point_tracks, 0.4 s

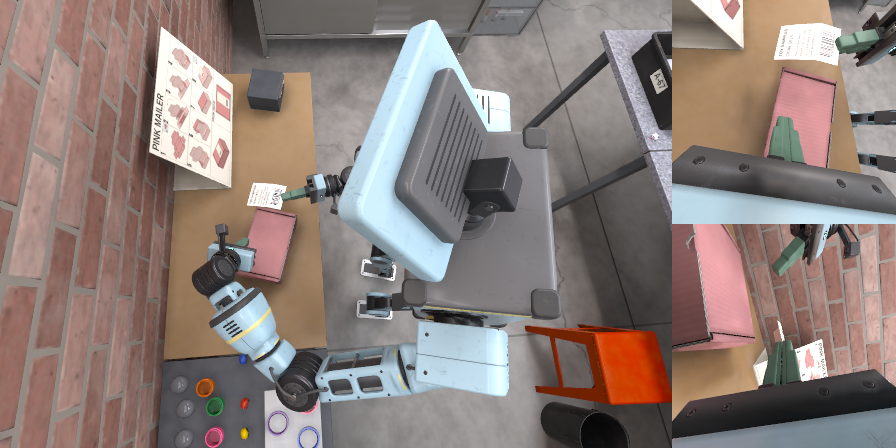R -153 -81 1017, -96 25 -13, 6 -28 -96, 0. L -259 52 955, 7 -31 95, 98 20 -1, 0. Base. Camera 1092, 6 -29 -96
0: (322.7, 186.6, 1.033)
1: (284.6, 197.2, 1.027)
2: (284.1, 194.8, 1.008)
10: (227.7, 258.9, 0.841)
11: (247.1, 242.2, 0.955)
12: (240.2, 240.8, 0.955)
base: (0.000, 0.000, 0.000)

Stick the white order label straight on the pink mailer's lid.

0: (322.8, 217.0, 1.008)
1: (283.6, 227.5, 1.002)
2: (283.0, 225.7, 0.983)
